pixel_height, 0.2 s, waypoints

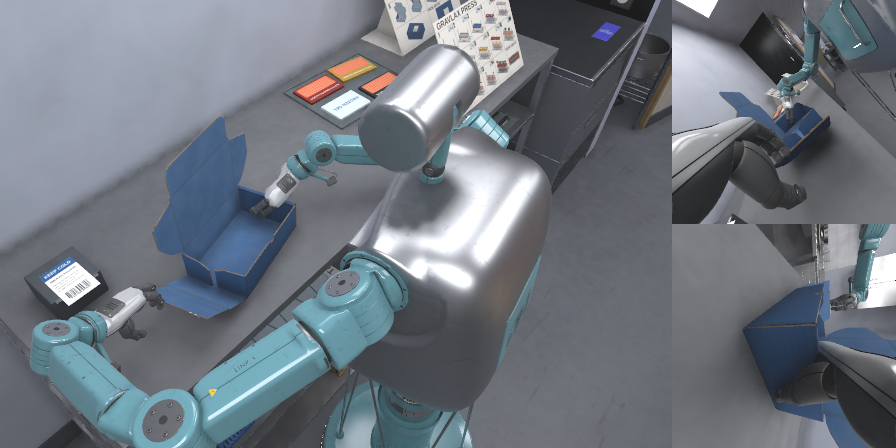R -170 1015 1005, -56 78 28, -47 -2 -88, 5, tips 12 47 124, 21 67 124, 4 67 125. L -351 930 608, 15 93 34, -38 38 -85, 45, tips 15 -16 125, 21 -77 125, 4 -77 125. Base. Camera 1040, 1 73 68, 100 -2 0

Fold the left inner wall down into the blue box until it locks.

R262207019501499501495t504514495i500498499m500497499 L150328076514500494499i500500500m500500500
